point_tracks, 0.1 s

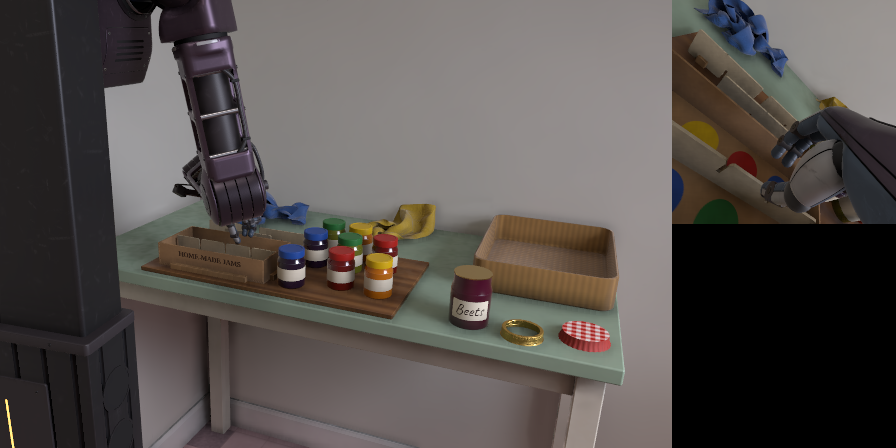R -200 24 1338, 11 92 38, 45 -39 80, 23, tips 13 21 105, 21 57 105, 5 57 105, -8 33 54, -18 33 49. Base. Camera 1315, 3 -95 -30
0: (232.2, 181.3, 1.292)
1: (235.8, 238.3, 1.321)
2: (247.4, 230.2, 1.355)
3: (0.013, 0.021, 0.105)
4: (0.021, 0.057, 0.105)
5: (0.005, 0.057, 0.105)
6: (-0.008, 0.033, 0.054)
7: (-0.018, 0.033, 0.049)
base: (0.000, 0.000, 0.000)

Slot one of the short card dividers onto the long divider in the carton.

0: (243.1, 173.2, 1.331)
1: (243.7, 228.8, 1.358)
2: (253.4, 221.5, 1.395)
3: (0.013, 0.022, 0.104)
4: (0.020, 0.057, 0.105)
7: (-0.018, 0.033, 0.050)
